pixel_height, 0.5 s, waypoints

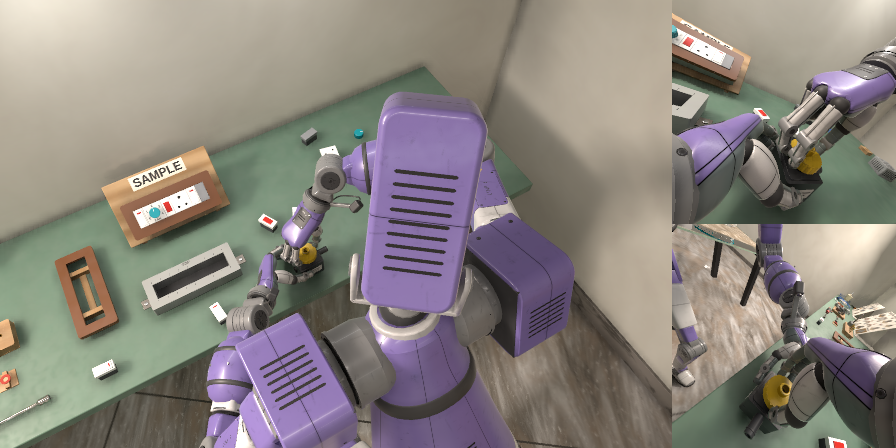R -92 1136 628, 1 100 1, -73 1 -69, 41, tips 15 17 124, 24 74 125, 6 74 125, -10 44 55. L -104 1175 622, 77 45 46, 51 0 -86, 56, tips 15 -9 124, 21 -80 125, 3 -81 125, -13 -81 122. Base. Camera 1210, -2 85 53, 100 2 0

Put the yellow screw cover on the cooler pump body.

R305253068500619501485t504529492i498485497m500486496r500500500 L300261035500500500485t501469494i500517498m500510498r500505500 B500500500
